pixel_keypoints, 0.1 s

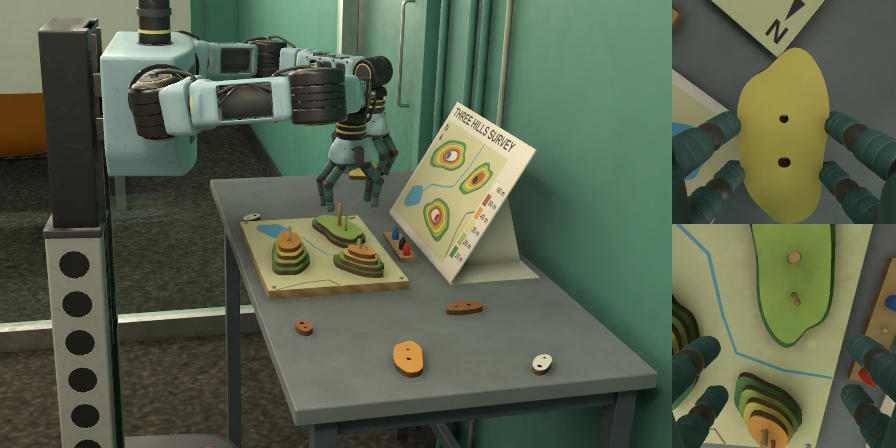R 27 -48 1858, -2 94 34, 93 -10 34, 78, tips 19 -47 131, 19 47 131, -19 47 131, -19 -47 131. L 76 -127 2084, -2 94 34, -80 -22 56, 49, tips 19 32 131, 19 -34 131, -19 -34 131, -19 31 131. Base. Camera 1521, 3 -94 -34

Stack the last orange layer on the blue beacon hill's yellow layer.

R523395458498486460542481456t500500500i500500500m500500500r500499500 L526349472512426467535430478t500472491i500543481m500543481r500459481 B500500500
